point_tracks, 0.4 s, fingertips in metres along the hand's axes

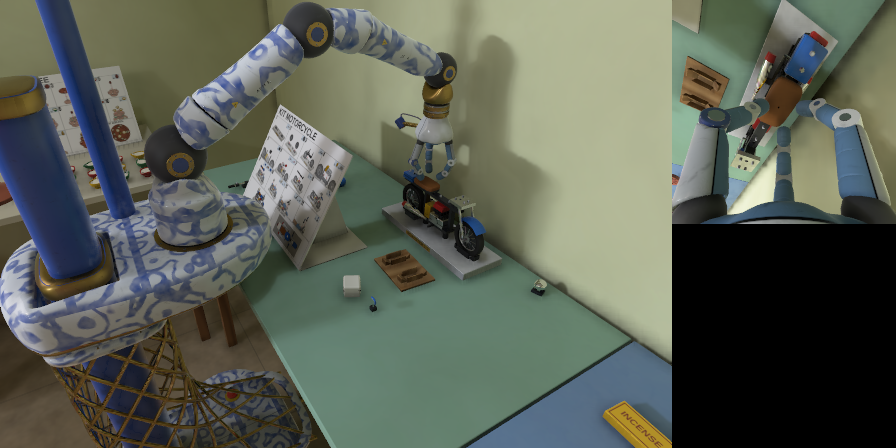R 238 -131 1130, 3 84 54, 89 -27 37, 35, tips 0 -28 147, 21 12 146, -21 12 146. Base. Camera 674, -3 -84 -54
0: (433.7, 125.7, 1.065)
1: (420.5, 173.8, 1.120)
2: (438.1, 168.8, 1.140)
3 thumb: (0.000, -0.028, 0.147)
4 index: (0.021, 0.012, 0.146)
5 middle: (-0.021, 0.012, 0.146)
base: (0.000, 0.000, 0.000)

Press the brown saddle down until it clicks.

0: (432.6, 126.1, 1.064)
1: (421.8, 173.5, 1.122)
2: (434.7, 169.9, 1.137)
3 thumb: (0.000, -0.018, 0.147)
4 index: (0.015, 0.008, 0.146)
5 middle: (-0.015, 0.009, 0.146)
